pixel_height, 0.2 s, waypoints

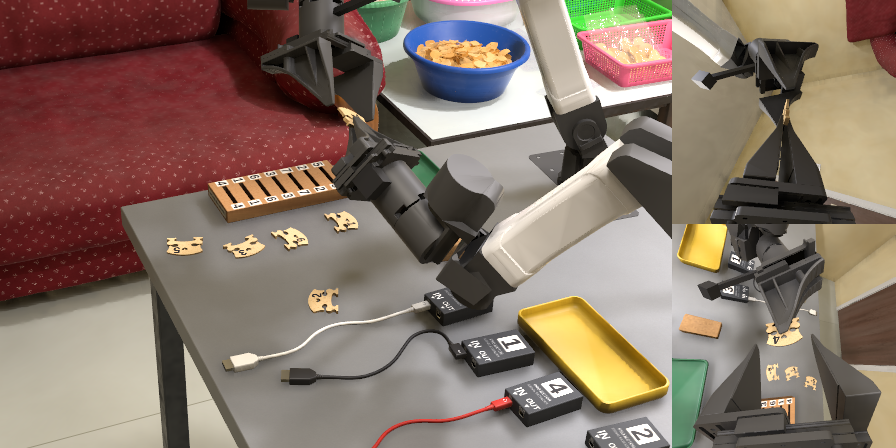R 31 591 1210, 3 66 -75, -69 -53 -50, 68. L 42 605 1182, -58 -41 71, -61 79 -4, 3. Camera 797, 1 53 85, 100 -2 0

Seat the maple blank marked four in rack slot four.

R348108204498497500500 L357123195501498502497
